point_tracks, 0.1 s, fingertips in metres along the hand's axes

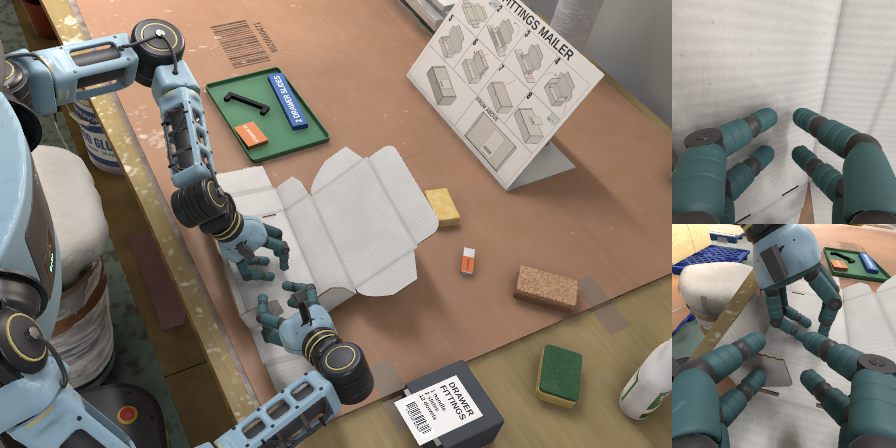R -95 131 1199, -50 -38 78, 84 -44 33, 29, tips 18 -22 131, 19 23 131, -19 22 131, -19 -24 131. L -116 71 1311, 47 48 74, 81 -57 -14, 12, tips 19 15 131, 19 -13 130, -19 -16 132, -19 15 131. Base. Camera 1061, 8 -66 -75
0: (312.6, 337.2, 1.105)
1: (265.6, 308.1, 1.191)
2: (290.7, 294.4, 1.207)
3 thumb: (0.018, -0.022, 0.131)
4 index: (0.019, 0.023, 0.131)
5 middle: (-0.019, 0.022, 0.131)
6 ring: (-0.019, -0.024, 0.131)
10: (234.0, 230.9, 1.223)
11: (278.7, 256.8, 1.309)
12: (264.9, 266.6, 1.314)
13 thumb: (0.019, 0.015, 0.131)
14 index: (0.019, -0.013, 0.130)
15 middle: (-0.019, -0.016, 0.132)
16 ring: (-0.019, 0.015, 0.131)
base: (0.000, 0.000, 0.000)

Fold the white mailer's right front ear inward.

0: (310.4, 315.4, 1.137)
1: (254.9, 295.6, 1.209)
2: (276.1, 278.4, 1.229)
5 middle: (-0.019, 0.023, 0.131)
6 ring: (-0.019, -0.021, 0.131)
10: (234.7, 235.0, 1.231)
11: (287.0, 255.1, 1.315)
12: (256.6, 276.7, 1.324)
14 index: (0.019, -0.052, 0.133)
15 middle: (-0.019, -0.031, 0.135)
